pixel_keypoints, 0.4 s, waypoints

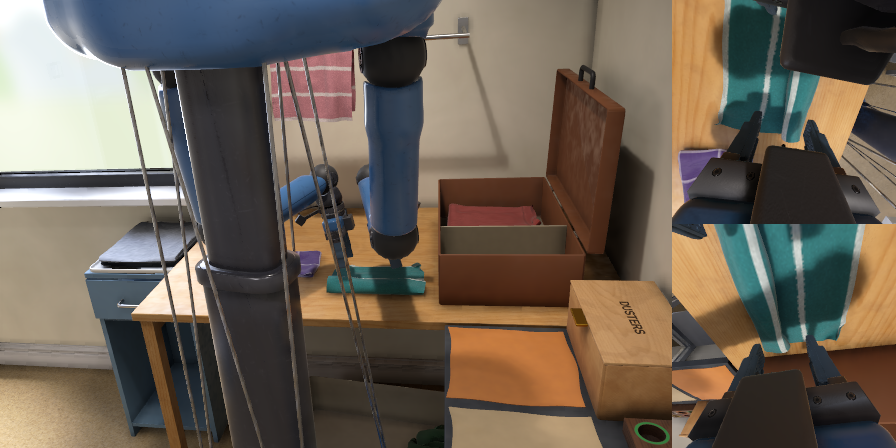R 159 89 1515, 32 91 26, 17 -32 93, 61. L 25 91 1541, 25 93 27, -17 32 -93, 61. Base. Camera 1516, -8 -92 -38

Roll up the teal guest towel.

R547482526559549534560535523 L501481526510549532513534523 B500500500
